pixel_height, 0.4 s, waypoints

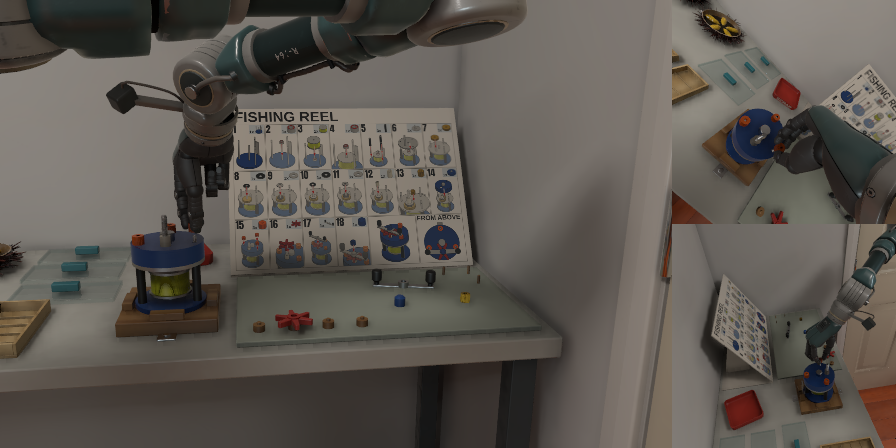R -190 218 838, 0 100 0, -37 0 93, 7, tips 15 35 125, 24 57 126, 6 58 126, -10 42 57, -22 41 52. Base. Camera 361, 0 26 97, 100 -1 0

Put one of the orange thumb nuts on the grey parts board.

R239199170500521500493t501507498i499495498m500496498r501499500l500500500 B500500500
